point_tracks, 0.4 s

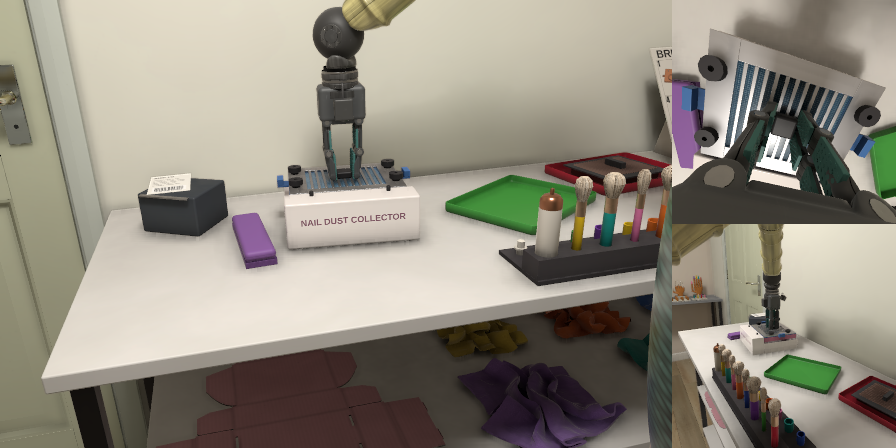R 14 -106 1046, 4 93 37, 99 -8 8, 28. Base. Camera 387, -4 -93 -37
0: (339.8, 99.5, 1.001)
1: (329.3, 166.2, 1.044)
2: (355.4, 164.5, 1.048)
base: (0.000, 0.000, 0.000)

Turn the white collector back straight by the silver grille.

0: (338.9, 100.1, 0.997)
1: (331.0, 167.8, 1.035)
2: (352.1, 165.1, 1.046)
